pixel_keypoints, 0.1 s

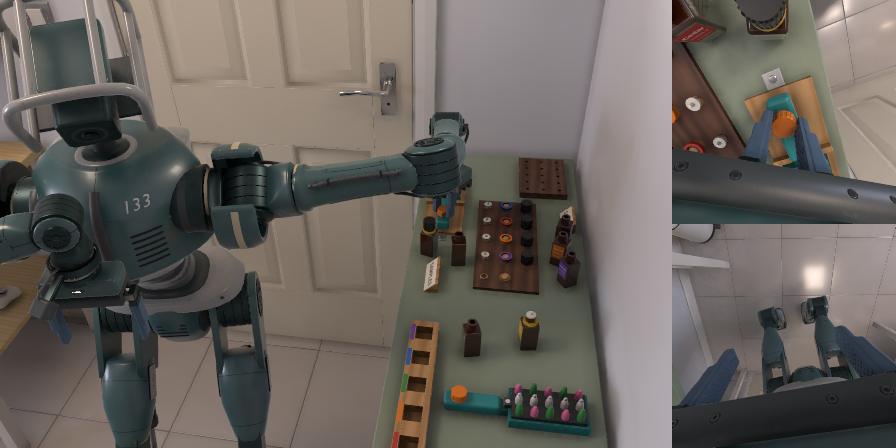R -348 162 994, 8 79 61, -100 7 4, 110. L 241 -35 1486, 7 79 61, -70 -40 59, 26. Base. Camera 952, -7 -79 -61

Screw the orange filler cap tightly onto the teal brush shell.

R246570500313654500228662500 L608409502603470503611483501 B500500500
